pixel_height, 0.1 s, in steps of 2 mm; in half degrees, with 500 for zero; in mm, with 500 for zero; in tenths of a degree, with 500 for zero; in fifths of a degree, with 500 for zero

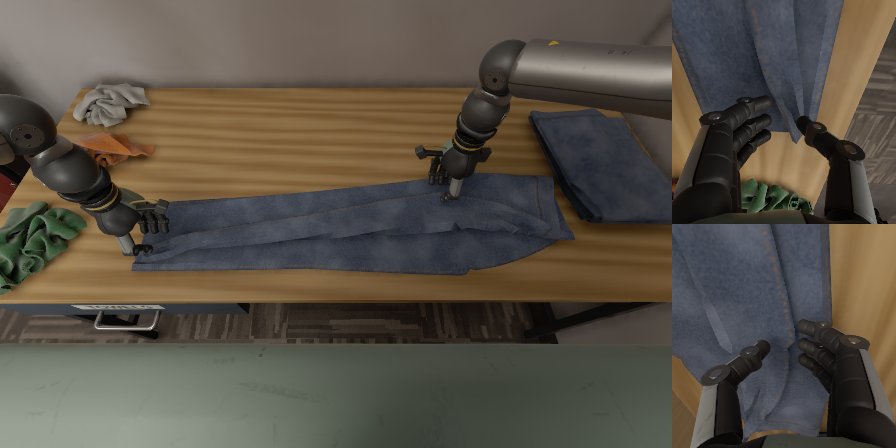R 263 592 437, 0 100 -1, 1 1 100, 31, tips 0 -25 145, 23 23 147, 0 24 146, -23 24 147. L -409 585 297, 0 100 0, 0 0 -100, 28, tips 0 24 145, 23 -22 147, 0 -22 147, -23 -22 147. Base. Head 0 60. Camera 1428, 0 87 49, 100 0 0

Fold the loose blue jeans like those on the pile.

R441188416500500500501t500500500i500500500m500501500r500500500 L144239421500500500501t500500500i500500500m500500500r500500500 B500500500
